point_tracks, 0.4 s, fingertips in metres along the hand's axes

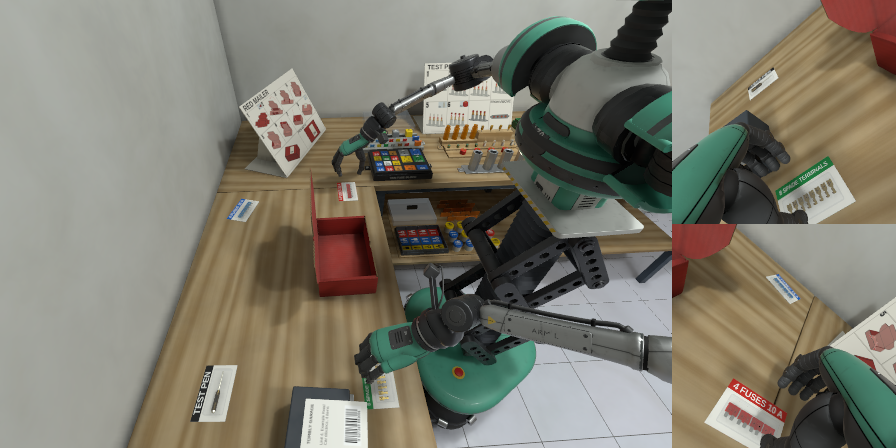R 48 -184 1095, 0 73 68, -100 5 -5, 52, tips 15 13 124, 21 80 125, 4 80 125, -13 81 122, -28 83 109. L 97 272 626, 1 72 69, 100 -5 3, 52, tips 15 -13 124, 21 -81 125, 4 -80 125, -12 -81 122, -27 -83 109. Base. Camera 713, -1 -72 -69
0: (349.8, 139.6, 1.013)
1: (358.8, 170.4, 1.096)
2: (338.4, 171.2, 1.093)
3 thumb: (0.015, 0.013, 0.124)
4 index: (0.021, 0.080, 0.125)
5 middle: (0.004, 0.080, 0.125)
6 ring: (-0.013, 0.081, 0.122)
7 little: (-0.028, 0.083, 0.109)
10: (390.0, 329.2, 0.543)
11: (401.1, 357.2, 0.627)
12: (365.5, 359.3, 0.625)
13 thumb: (0.015, -0.013, 0.124)
14 index: (0.021, -0.081, 0.125)
15 middle: (0.004, -0.080, 0.125)
16 ring: (-0.012, -0.081, 0.122)
17 little: (-0.027, -0.083, 0.109)
base: (0.000, 0.000, 0.000)

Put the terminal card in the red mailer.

0: (349.7, 139.6, 1.013)
1: (358.7, 170.5, 1.096)
2: (338.4, 171.2, 1.093)
10: (387.0, 342.9, 0.582)
11: (398.0, 367.5, 0.666)
12: (364.3, 369.5, 0.664)
13 thumb: (0.015, -0.014, 0.125)
14 index: (0.022, -0.081, 0.125)
15 middle: (0.004, -0.081, 0.126)
17 little: (-0.027, -0.083, 0.110)
